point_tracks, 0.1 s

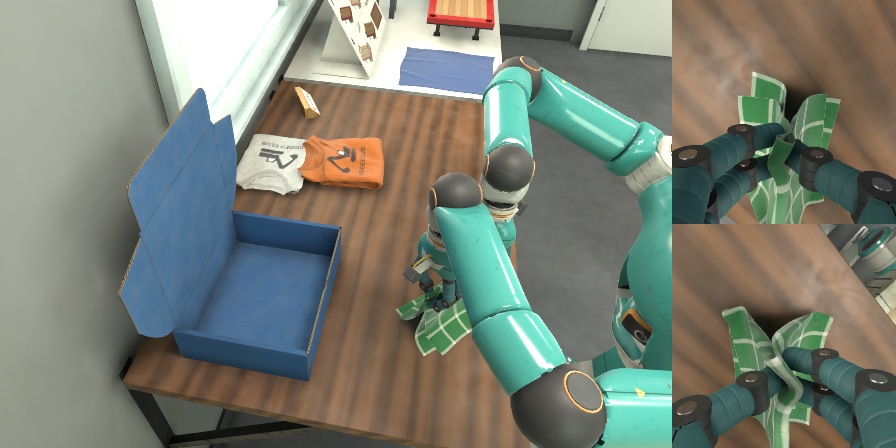R 260 82 915, 0 70 71, 62 56 -55, 0, tips 0 -5 141, 12 7 144, -12 7 144. L 170 126 873, 0 70 71, -61 -56 56, 0, tips 0 6 141, 12 -8 144, -12 -6 144. Base. Camera 825, 1 -69 -72
0: (490.7, 221.2, 0.830)
1: (471.9, 264.0, 0.921)
2: (480.4, 270.6, 0.910)
3: (0.000, -0.005, 0.141)
4: (0.012, 0.007, 0.144)
5: (-0.012, 0.007, 0.144)
10: (442.1, 249.7, 0.787)
11: (427.8, 291.2, 0.879)
12: (435.9, 298.6, 0.868)
13: (0.000, 0.006, 0.141)
14: (0.012, -0.008, 0.144)
15: (-0.012, -0.006, 0.144)
base: (0.000, 0.000, 0.000)

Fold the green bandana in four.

0: (496.0, 217.1, 0.821)
1: (476.2, 260.9, 0.912)
2: (485.5, 267.0, 0.902)
3: (0.000, 0.017, 0.127)
4: (0.012, -0.012, 0.134)
5: (-0.012, -0.014, 0.133)
10: (452.2, 250.1, 0.771)
11: (436.1, 292.6, 0.862)
12: (445.3, 299.5, 0.852)
13: (0.000, -0.017, 0.126)
14: (0.012, 0.012, 0.134)
15: (-0.012, 0.013, 0.134)
